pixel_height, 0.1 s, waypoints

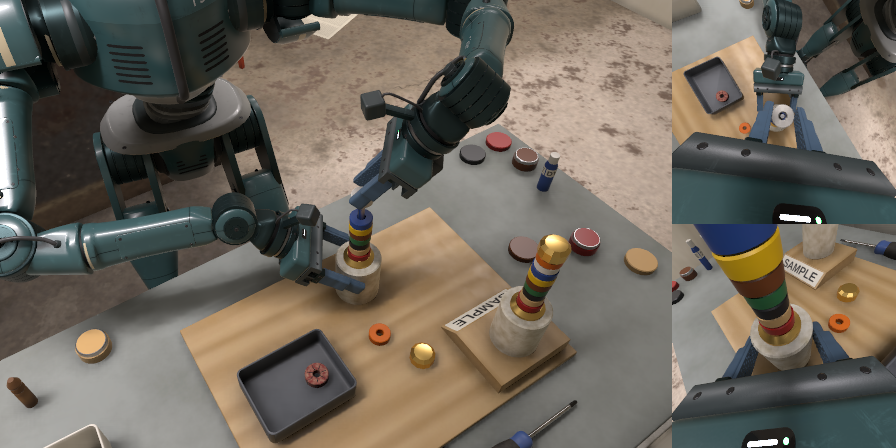R 33 715 543, 85 53 0, 0 -1 -100, 71. L 38 544 543, -56 82 9, 16 0 99, 30. Base. Camera 784, 0 75 66, 100 0 0

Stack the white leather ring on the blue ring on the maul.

R354265070501500500490 L361194231500499500471 B500500500
